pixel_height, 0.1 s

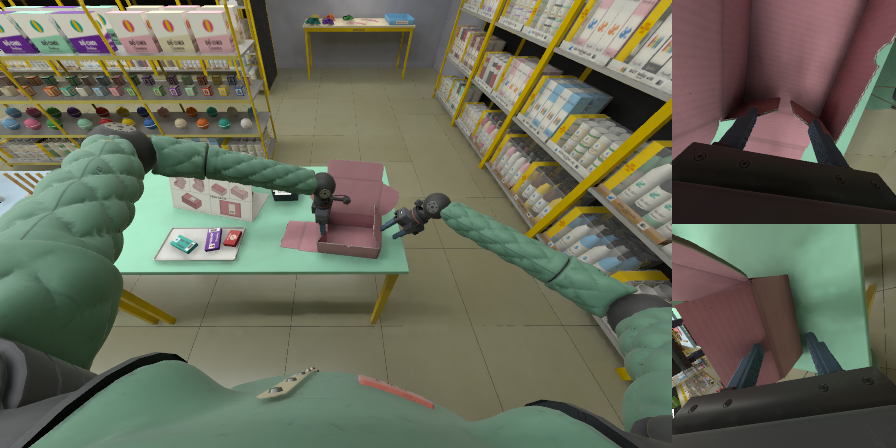R 210 703 540, -60 79 8, 79 61 -10, 60. L -47 705 581, 0 100 0, -13 0 -99, 72. Base. Head 6 50. Camera 793, 0 77 64, 100 0 0

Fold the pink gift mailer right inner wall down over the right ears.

R381230092501500499510 L324225080499500500501 B500500500
